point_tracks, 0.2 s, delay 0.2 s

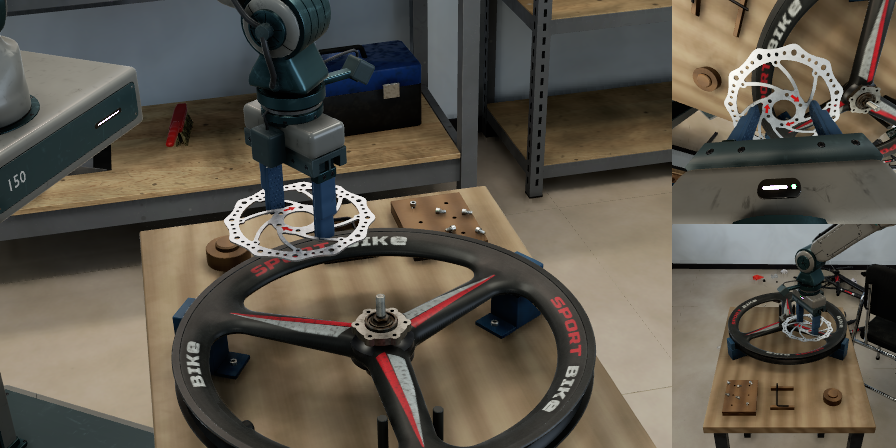R -40 -10 1207, 4 86 51, 67 36 -66, 72. Camera 745, -5 -86 -50
0: (291.5, 112.0, 1.145)
1: (271.3, 198.7, 1.237)
2: (326.2, 228.7, 1.176)

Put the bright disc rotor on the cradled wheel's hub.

0: (294.2, 111.6, 1.140)
1: (276.6, 200.9, 1.227)
2: (327.1, 227.3, 1.173)
